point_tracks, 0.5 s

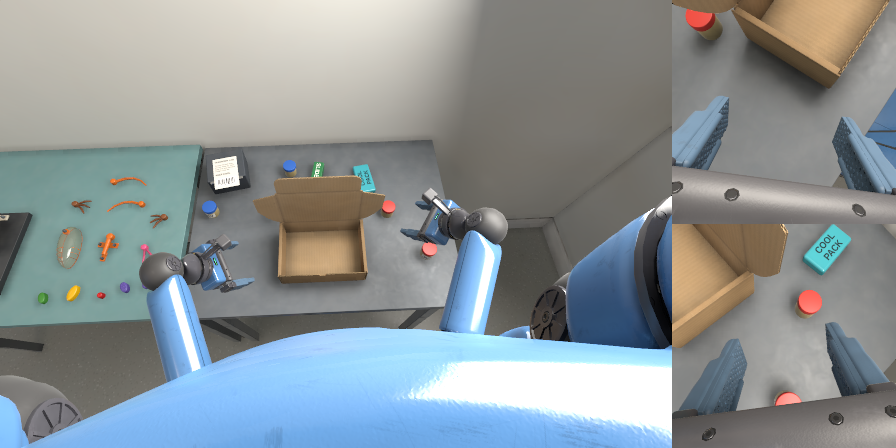R 201 -12 841, -41 -8 91, 50 -86 14, 72. L -245 100 833, 39 4 92, 46 86 -23, 94. Base. Camera 936, 0 -44 -90
0: (447.1, 221.8, 0.732)
1: (405.2, 233.6, 0.835)
2: (421.7, 202.9, 0.848)
10: (202.2, 266.4, 0.723)
11: (247.3, 282.6, 0.820)
12: (229.9, 242.7, 0.846)
base: (0.000, 0.000, 0.000)

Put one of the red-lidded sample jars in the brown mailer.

0: (438.2, 203.7, 0.802)
1: (395.1, 200.9, 0.894)
2: (421.1, 184.1, 0.914)
10: (202.2, 266.5, 0.722)
11: (247.3, 282.7, 0.819)
12: (229.8, 242.8, 0.845)
